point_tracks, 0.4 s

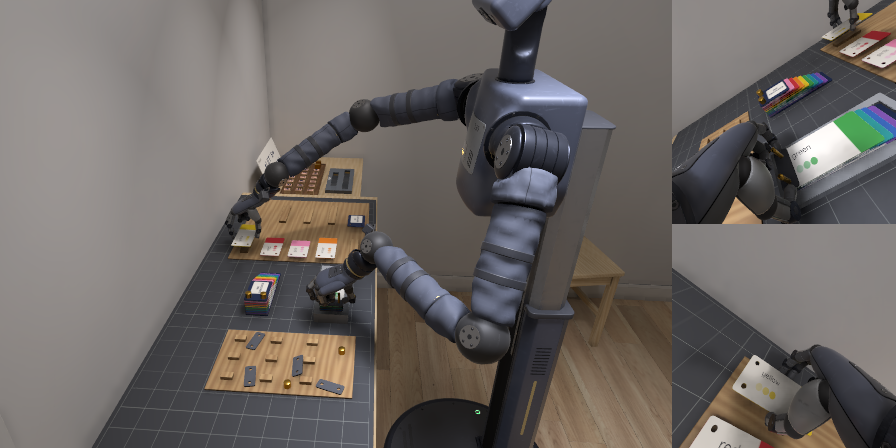R -279 30 1526, -1 88 47, -100 -4 7, 55, tips 15 12 125, 24 82 126, 6 82 125, -10 41 60, -22 41 54. L -12 195 1231, 0 80 60, 100 4 -7, 32, tips 15 -14 110, 15 -79 111, 6 -44 68, -10 -42 60, -22 -40 54. Base. Camera 802, 0 -88 -47
0: (241.5, 197.4, 1.470)
1: (256.6, 233.2, 1.524)
2: (232.8, 232.2, 1.529)
3: (0.015, 0.012, 0.125)
4: (0.024, 0.082, 0.126)
5: (0.006, 0.082, 0.125)
6: (-0.010, 0.041, 0.060)
7: (-0.022, 0.041, 0.054)
10: (329.8, 265.2, 1.160)
11: (340.8, 301.8, 1.230)
12: (320.0, 300.7, 1.233)
13: (0.015, -0.014, 0.110)
14: (0.015, -0.079, 0.111)
15: (0.006, -0.044, 0.068)
16: (-0.010, -0.042, 0.060)
17: (-0.022, -0.040, 0.054)
base: (0.000, 0.000, 0.000)

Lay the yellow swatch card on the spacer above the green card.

0: (241.5, 197.4, 1.470)
1: (254.2, 233.1, 1.524)
2: (235.2, 232.3, 1.528)
3: (0.015, 0.017, 0.124)
4: (0.024, 0.080, 0.126)
5: (0.006, 0.080, 0.125)
7: (-0.021, 0.041, 0.055)
10: (329.9, 265.3, 1.160)
11: (340.6, 301.9, 1.230)
12: (320.2, 300.7, 1.234)
13: (0.014, -0.014, 0.110)
14: (0.015, -0.078, 0.111)
17: (-0.021, -0.040, 0.054)
